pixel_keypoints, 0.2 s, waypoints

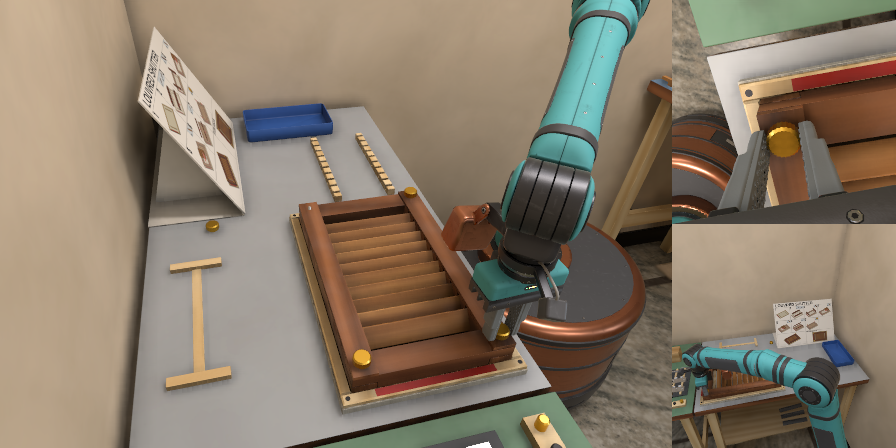R 235 148 687, -2 78 62, -96 16 -23, 25. Camera 607, 2 -78 -62

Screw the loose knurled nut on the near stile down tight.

R685563500670656490656652510
